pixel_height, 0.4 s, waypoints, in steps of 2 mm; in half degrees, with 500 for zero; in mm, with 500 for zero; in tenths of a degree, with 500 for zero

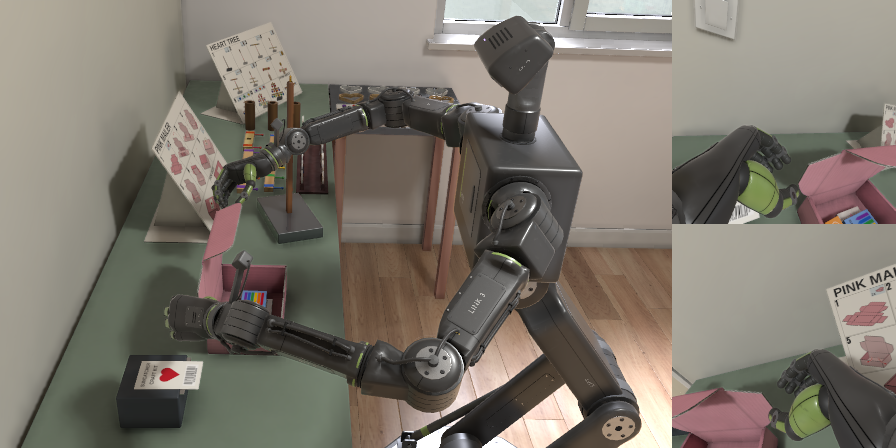R -215 782 1495, -18 53 -83, -98 1 22, 28, tips 15 25 124, 21 68 125, 4 68 125, -12 69 122, -27 71 109. L -220 788 1077, -2 58 82, 100 6 -1, 28, tips 15 -25 124, 21 -69 125, 4 -68 125, -13 -69 121, -28 -70 110. Base. Camera 1755, 2 49 87, 100 -4 0

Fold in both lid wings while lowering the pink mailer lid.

R229199487500500500499t500500500i500500500m500500500r499500500l500500500 L190298487508486493501t500500500i500500500m500500500r500501500l500500500
